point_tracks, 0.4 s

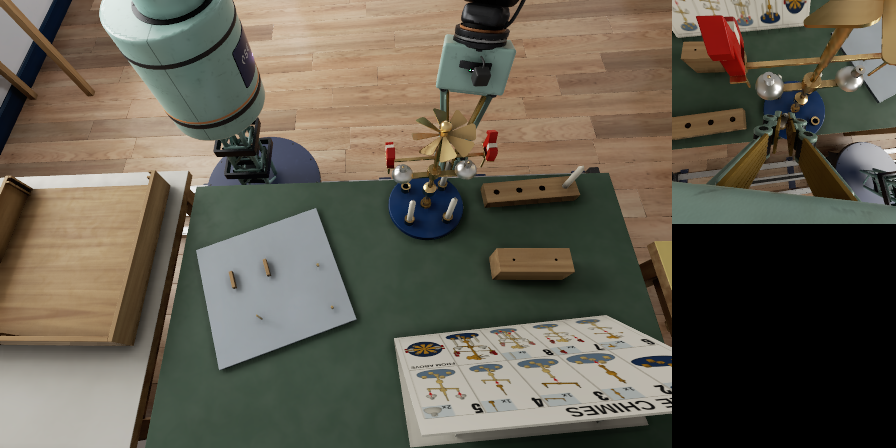R 242 -131 804, -4 79 62, -97 -18 18, 11. Camera 1602, -10 -41 -91
0: (461.4, 107.2, 0.730)
1: (455.2, 163.0, 0.801)
2: (440.4, 160.8, 0.807)

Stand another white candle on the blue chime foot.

0: (460.1, 110.8, 0.740)
1: (453.3, 165.5, 0.811)
2: (440.3, 163.5, 0.816)
